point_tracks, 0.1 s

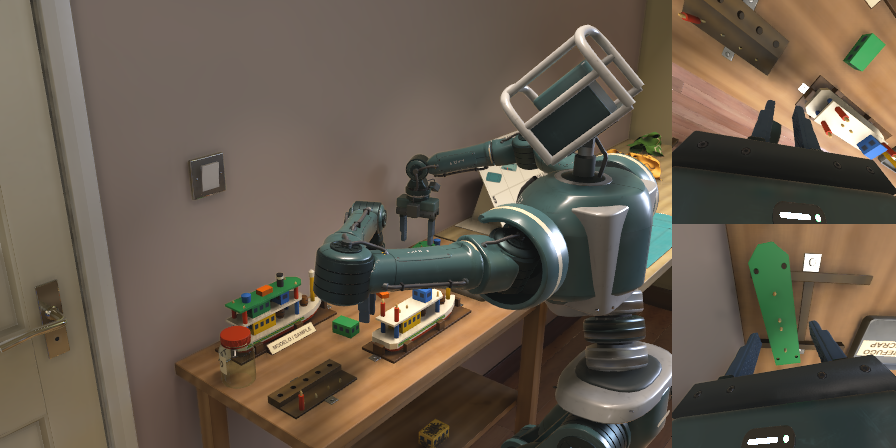R 229 41 1956, 2 94 35, 89 14 -43, 68. L 64 181 1412, 1 93 37, 35 -35 87, 26. Base. Camera 817, -2 -93 -36
0: (416.9, 197.2, 1.914)
1: (401.5, 235.1, 1.975)
2: (430.7, 239.8, 1.937)
10: (366.3, 258.0, 1.368)
11: (369.5, 306.4, 1.433)
12: (362.6, 316.8, 1.392)
base: (0.000, 0.000, 0.000)

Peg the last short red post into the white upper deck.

0: (415.1, 200.5, 1.921)
1: (400.3, 237.8, 1.985)
2: (428.5, 243.3, 1.943)
10: (353.9, 267.2, 1.347)
11: (355.9, 315.9, 1.412)
12: (351.9, 327.1, 1.370)
